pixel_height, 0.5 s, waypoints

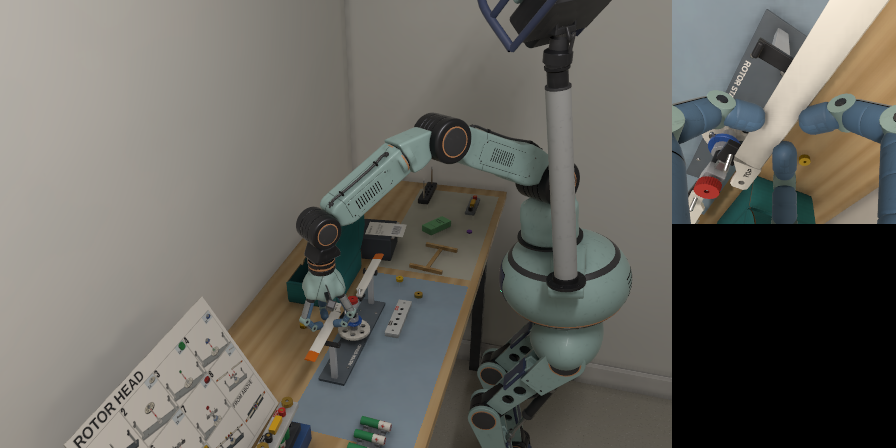R -72 907 1174, 1 100 0, -95 1 32, 25, tips 0 -23 132, 17 10 132, -16 10 132. Base. Camera 1040, -3 48 88, 100 6 0

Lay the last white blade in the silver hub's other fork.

R334324126500498500496t500502499i499499499m501498499 B500500500
